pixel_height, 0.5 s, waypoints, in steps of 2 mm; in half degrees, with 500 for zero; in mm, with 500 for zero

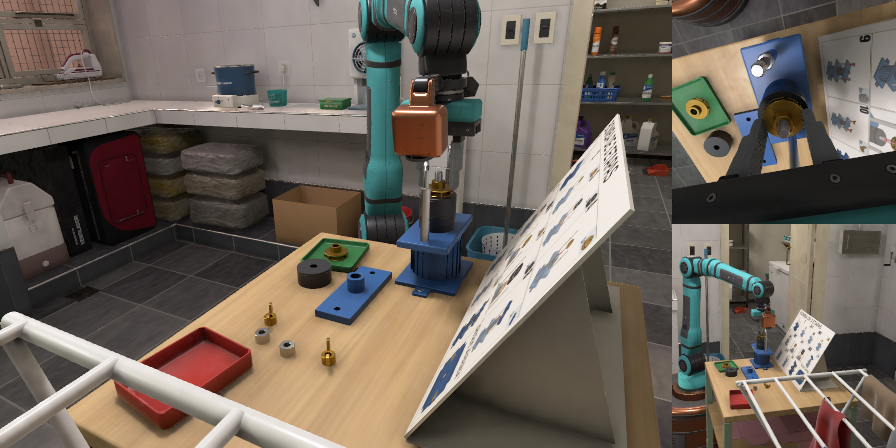R 151 202 691, 0 100 -1, 88 0 -48, 39. Camera 1170, -2 36 93, 100 5 0

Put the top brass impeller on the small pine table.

R437178484501500500461
